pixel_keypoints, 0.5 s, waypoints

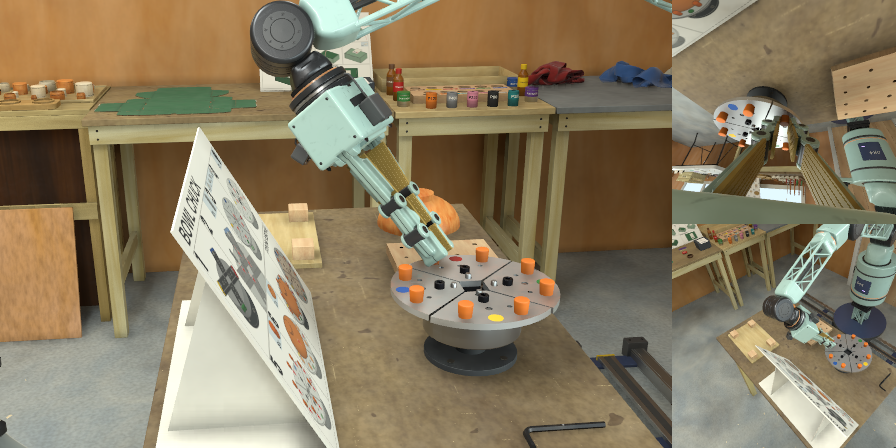R 128 26 1065, 59 80 1, 40 -31 86, 16. Base. Camera 507, -1 -94 -34

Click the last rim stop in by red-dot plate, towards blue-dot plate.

R542401496589519491600500503 B500500500
